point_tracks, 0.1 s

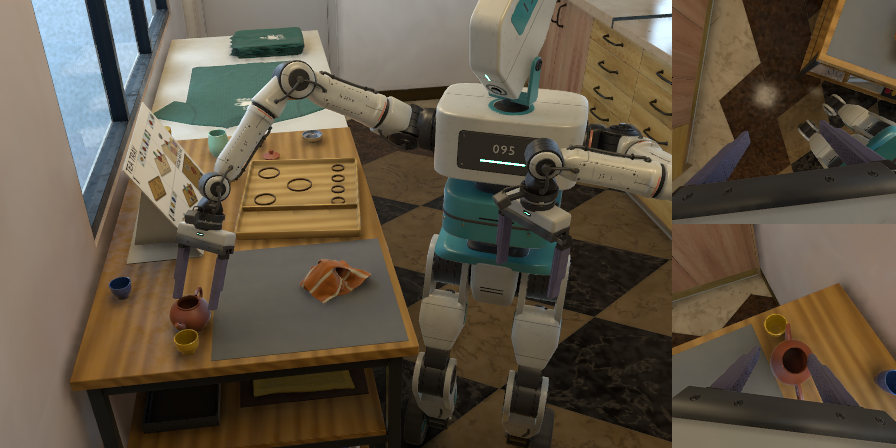R -319 169 1565, -19 98 12, -89 -22 40, 87. L 383 100 1383, 3 84 54, -54 -44 72, 128. Base. Camera 1872, -3 -84 -53
0: (203.4, 246.3, 1.551)
1: (214.0, 303.9, 1.544)
2: (175.8, 291.5, 1.586)
10: (533.1, 222.5, 1.319)
11: (499.6, 255.6, 1.436)
12: (554.2, 291.7, 1.330)
base: (0.000, 0.000, 0.000)

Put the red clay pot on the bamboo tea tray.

0: (202.8, 246.1, 1.552)
1: (219.2, 305.5, 1.538)
2: (169.9, 289.6, 1.593)
10: (533.0, 222.4, 1.319)
11: (499.5, 255.6, 1.436)
12: (554.1, 291.6, 1.330)
